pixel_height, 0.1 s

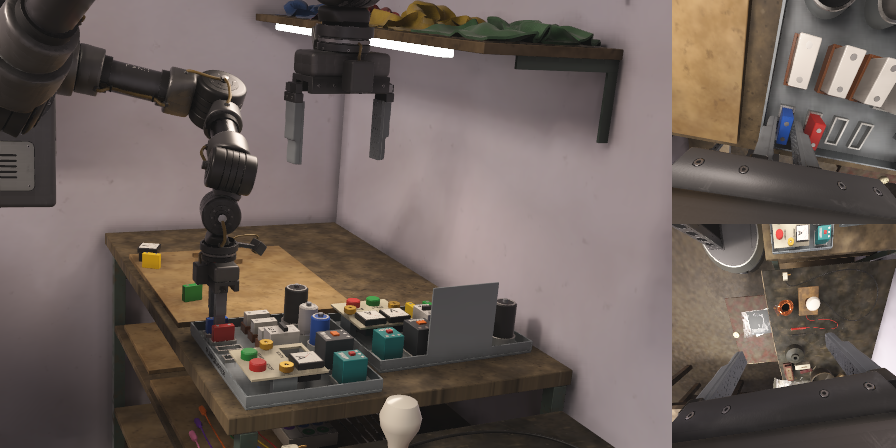R 13 179 1054, 0 100 0, 84 0 54, 110. L -184 593 1526, 0 100 0, 41 0 -91, 21. Camera 628, 2 25 97, 100 -7 0

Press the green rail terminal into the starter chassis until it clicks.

R336151448 L216315043
